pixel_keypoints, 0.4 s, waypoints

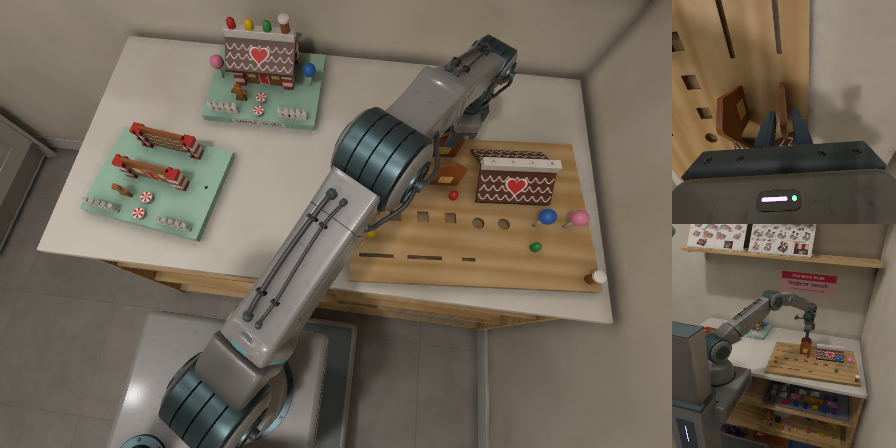R 265 -203 815, 0 34 94, 4 -94 34, 22. Base. Camera 797, 0 -34 -94

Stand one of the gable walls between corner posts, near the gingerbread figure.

R629321508612382507610359507 B500500500
